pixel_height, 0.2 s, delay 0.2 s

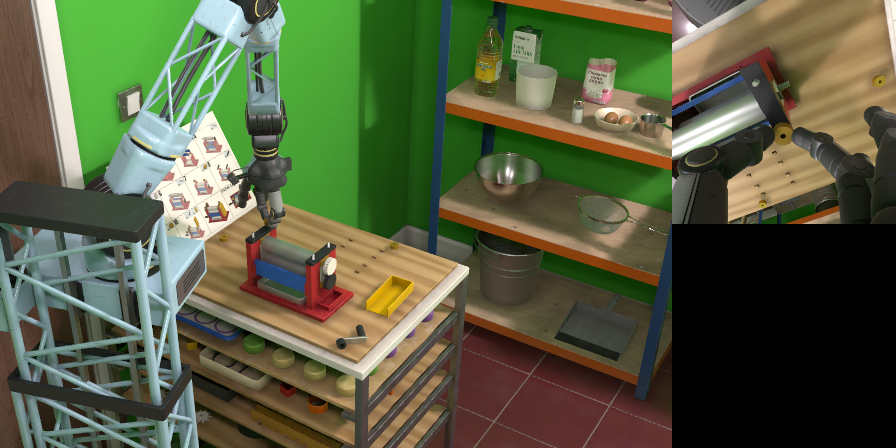R -171 1159 1993, -1 100 6, -47 -5 88, 17, tips 0 -22 175, 30 95 176, 0 18 178, -30 94 176. Base. Camera 1347, 0 51 86, 100 0 0

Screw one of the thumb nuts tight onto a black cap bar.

R267215187499595499485t500511496i500500500m500482493r500500500 B500500500
